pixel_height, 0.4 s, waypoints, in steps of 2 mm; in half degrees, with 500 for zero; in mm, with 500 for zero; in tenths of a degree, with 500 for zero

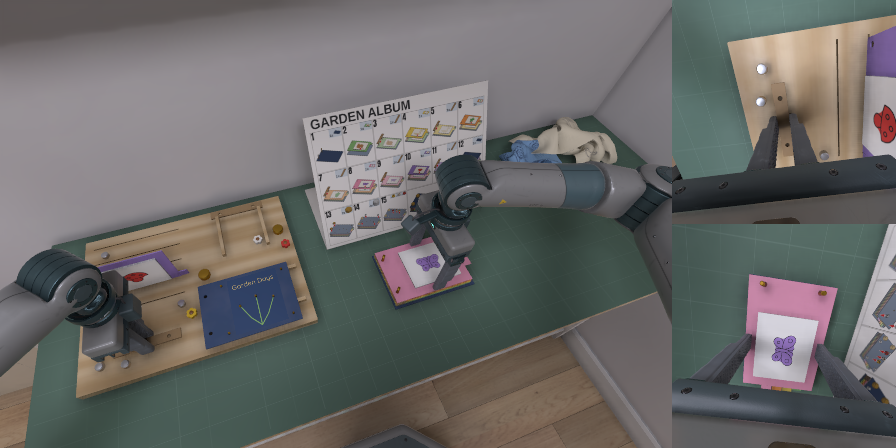R 208 686 381, 1 100 0, -32 0 95, 103. L -355 691 208, 0 100 0, -33 0 94, 19. Base. Camera 1522, 1 82 57, 100 -1 0

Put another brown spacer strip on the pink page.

R428260421501500500501 L144339419500499500481 B500500500
